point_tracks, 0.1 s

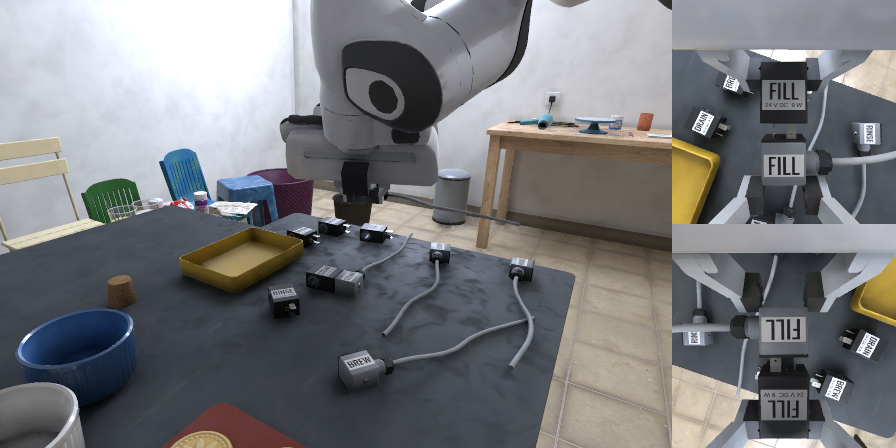R 57 -70 678, -7 100 4, -98 -8 20, 30. L 39 -43 602, 9 69 72, 98 8 -20, 27. Camera 269, 1 -94 -34
0: (376.1, 103.5, 0.673)
1: (386.0, 180.1, 0.673)
2: (355.0, 178.3, 0.683)
10: (357.8, 120.0, 0.515)
11: (379.0, 193.9, 0.597)
12: (346.2, 191.9, 0.606)

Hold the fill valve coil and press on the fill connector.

0: (375.9, 103.8, 0.669)
1: (382.6, 180.5, 0.670)
2: (358.2, 179.1, 0.678)
10: (358.2, 118.9, 0.518)
11: (375.3, 192.4, 0.601)
12: (350.4, 190.8, 0.608)
